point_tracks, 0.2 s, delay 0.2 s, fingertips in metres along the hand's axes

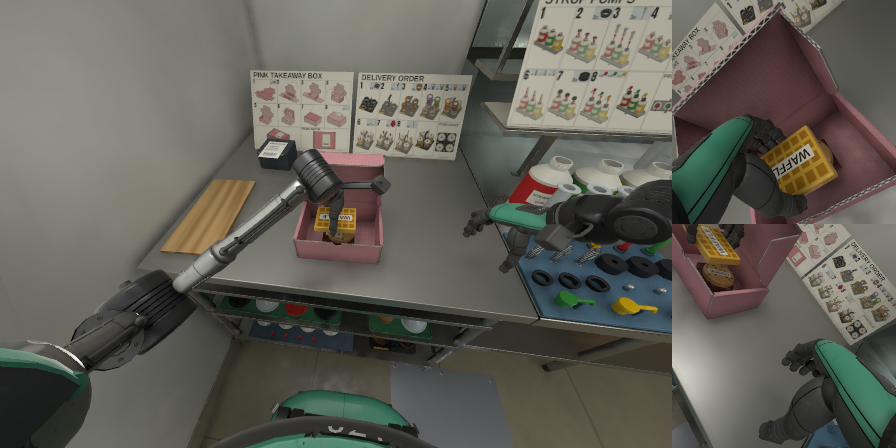R 309 50 460, 1 68 74, -33 -69 64, 79, tips 15 0 125, 21 94 126, 4 94 125, -13 95 121, -28 95 107. L -2 -17 558, 1 68 73, -9 73 -68, 70, tips 15 -4 124, 21 -89 125, 4 -89 125, -12 -89 122, -28 -86 109. Base. Head 7 42. Camera 507, -1 -68 -74
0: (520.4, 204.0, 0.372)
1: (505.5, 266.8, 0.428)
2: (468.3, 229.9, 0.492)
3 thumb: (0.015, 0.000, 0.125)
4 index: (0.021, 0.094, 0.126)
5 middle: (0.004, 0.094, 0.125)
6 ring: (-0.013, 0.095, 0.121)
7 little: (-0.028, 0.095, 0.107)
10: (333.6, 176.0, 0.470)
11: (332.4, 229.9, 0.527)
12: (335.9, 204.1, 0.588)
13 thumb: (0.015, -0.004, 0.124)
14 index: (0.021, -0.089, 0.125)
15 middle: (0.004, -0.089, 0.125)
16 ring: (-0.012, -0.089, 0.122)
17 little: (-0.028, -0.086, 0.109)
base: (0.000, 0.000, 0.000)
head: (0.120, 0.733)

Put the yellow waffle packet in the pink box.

0: (520.4, 204.2, 0.372)
1: (505.5, 267.1, 0.428)
2: (468.2, 230.0, 0.492)
3 thumb: (0.015, -0.001, 0.125)
10: (338.6, 187.0, 0.516)
11: (337.6, 233.0, 0.580)
12: (339.9, 212.5, 0.630)
13 thumb: (0.015, -0.020, 0.124)
14 index: (0.021, -0.081, 0.125)
15 middle: (0.004, -0.084, 0.125)
16 ring: (-0.012, -0.087, 0.122)
